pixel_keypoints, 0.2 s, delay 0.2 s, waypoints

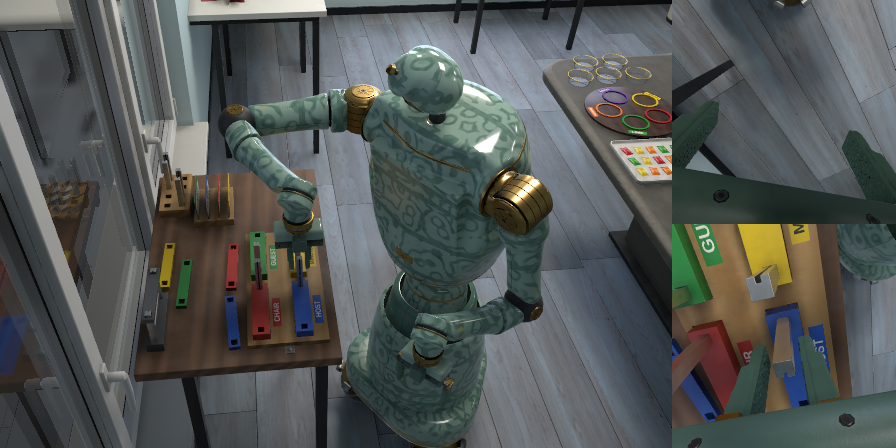R -88 93 1598, -1 74 67, 99 -7 9, 27. L 203 389 1586, -1 75 66, 78 42 -46, 110. Base. Camera 2029, 2 -74 -67

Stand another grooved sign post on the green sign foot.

R462501501452557500474555501 L589696499607764499561721500 B500500500
